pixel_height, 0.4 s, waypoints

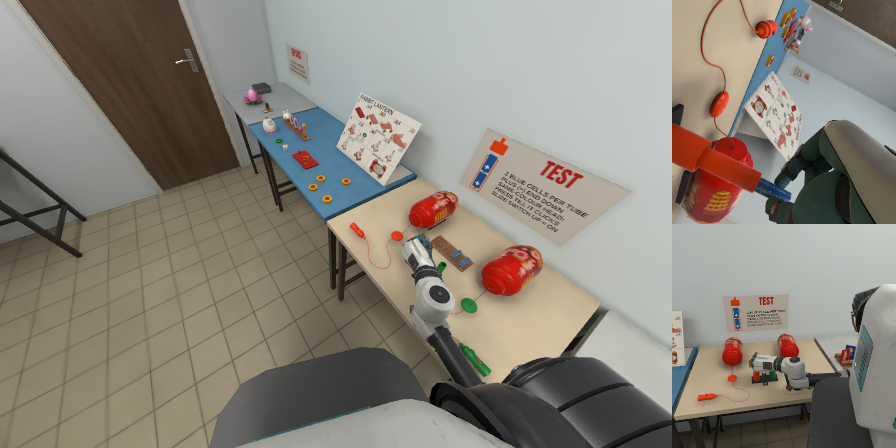R 276 562 412, 66 22 72, -73 -3 68, 2, tips 15 35 124, 16 59 125, 7 46 63, -10 43 56, -22 41 51. Base. Camera 691, 0 75 66, 100 0 0

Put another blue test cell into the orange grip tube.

R423244118505499496498t501510496i502490496m500499501r500500500l500500500
